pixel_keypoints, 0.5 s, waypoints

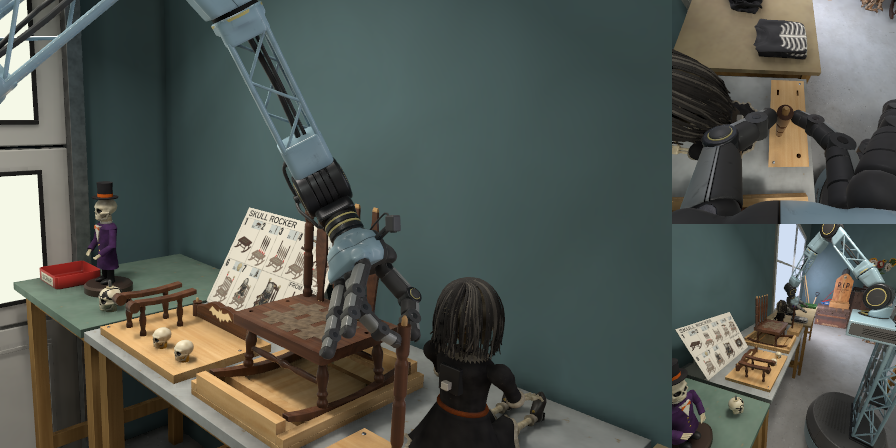R 97 162 941, 44 81 -39, -74 8 -67, 17, tips 0 -21 176, 30 124 157, 0 19 178, -30 122 159. Camera 589, 4 -98 -21

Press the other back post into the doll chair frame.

R527554499567650493558653505t500532483i500487511m500452471r500488509
